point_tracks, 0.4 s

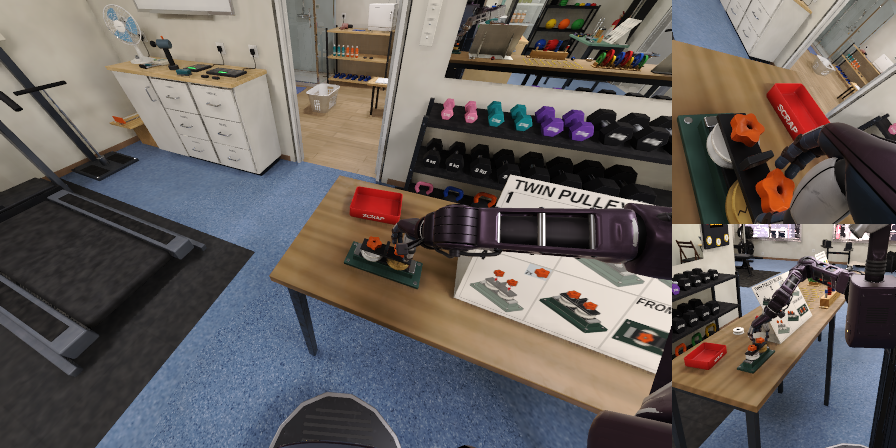R 159 60 542, 0 69 72, -17 -71 68, 41, tips 12 13 105, 20 67 105, 5 66 105, -8 34 52, -18 34 47. Base. Camera 524, 0 -69 -73
0: (413.4, 211.9, 0.455)
1: (405.7, 258.3, 0.521)
2: (396.4, 238.3, 0.563)
3: (0.012, 0.013, 0.105)
4: (0.020, 0.067, 0.105)
5: (0.005, 0.066, 0.105)
6: (-0.008, 0.034, 0.052)
7: (-0.018, 0.034, 0.047)
base: (0.000, 0.000, 0.000)

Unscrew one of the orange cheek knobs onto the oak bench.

0: (412.5, 211.7, 0.456)
1: (393.5, 255.1, 0.528)
2: (406.6, 240.7, 0.558)
3: (0.013, 0.014, 0.105)
4: (0.020, 0.064, 0.105)
5: (0.005, 0.065, 0.105)
6: (-0.008, 0.034, 0.055)
7: (-0.018, 0.033, 0.050)
